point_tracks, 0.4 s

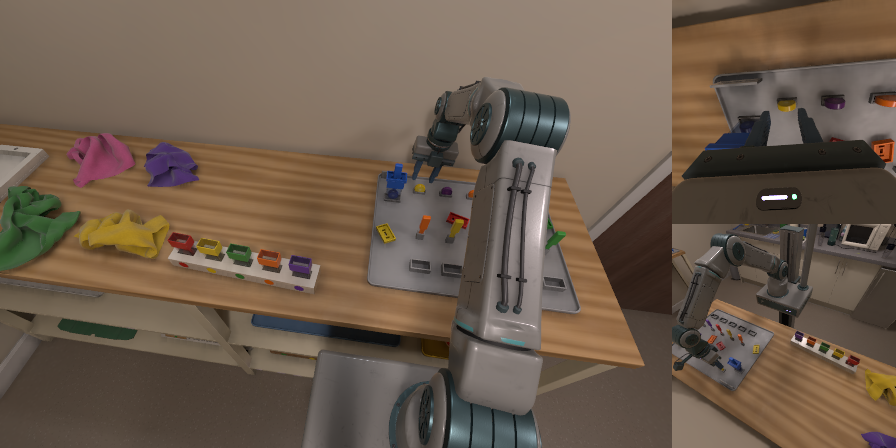R 256 -139 920, -10 60 80, 98 19 -2, 39. Base. Camera 1573, 0 -61 -79
0: (437.1, 142.8, 0.825)
1: (412.5, 173.7, 0.921)
2: (432.5, 177.5, 0.920)
base: (0.000, 0.000, 0.000)

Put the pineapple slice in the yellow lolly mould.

0: (434.3, 152.5, 0.851)
1: (410.7, 181.6, 0.947)
2: (430.1, 185.3, 0.946)
